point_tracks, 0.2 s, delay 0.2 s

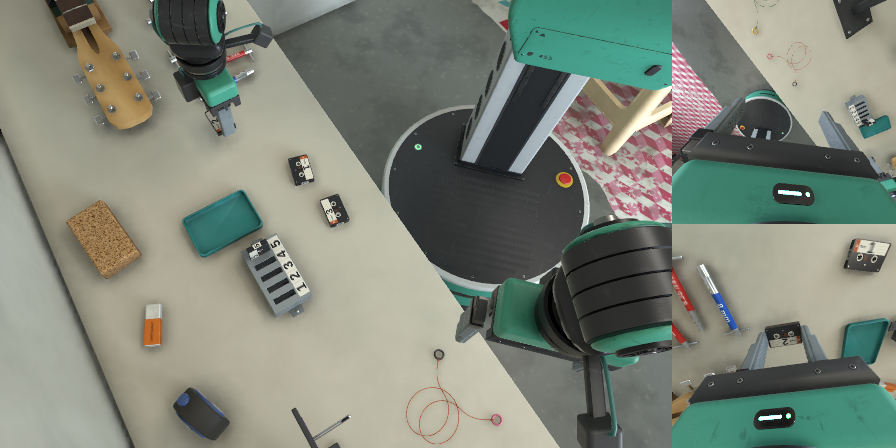R -190 -177 876, -1 44 90, 53 76 -36, 49. L 190 123 547, -2 39 92, -97 -23 8, 110. Camera 796, 2 -39 -92
0: (203.2, 62.9, 0.768)
1: (208.9, 100.3, 0.888)
2: (228.2, 129.6, 0.863)
10: (571.4, 317.4, 0.436)
11: (458.4, 328.6, 0.552)
12: (585.8, 360.4, 0.541)

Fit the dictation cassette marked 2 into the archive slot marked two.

0: (210.2, 63.2, 0.751)
1: (215.5, 113.6, 0.864)
2: (240.4, 131.6, 0.841)
10: (571.2, 317.6, 0.436)
11: (458.0, 329.0, 0.552)
12: (585.4, 360.6, 0.542)
